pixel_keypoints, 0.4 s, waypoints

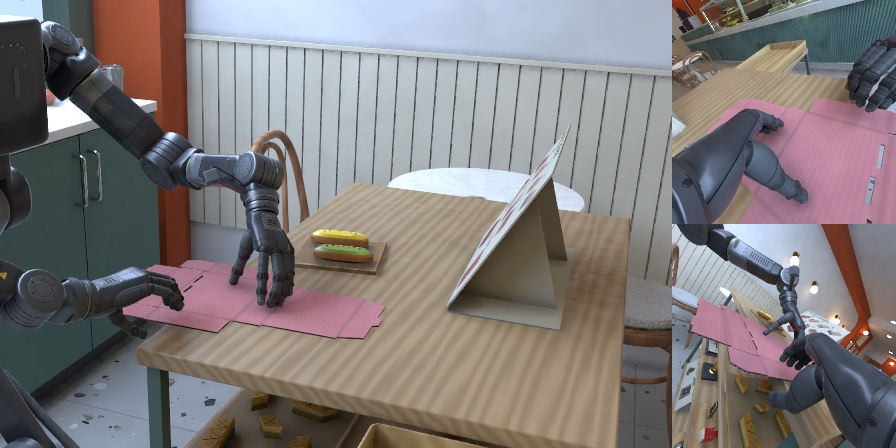R -294 149 1317, 42 63 66, 60 -74 32, 50, tips 15 14 124, 21 79 125, 4 79 125, -12 80 122, -28 82 110. L -151 113 1422, -28 96 8, -54 -22 81, 96, tips 16 14 123, 21 -104 125, 4 -106 125, -12 -108 121, -28 -104 102. Base. Camera 1443, 4 -95 -32

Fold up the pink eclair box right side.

R279568506t500500500r500500500l500500500 L431506503399591501426618506t497495502i500499500m500500500r497502501l500500500
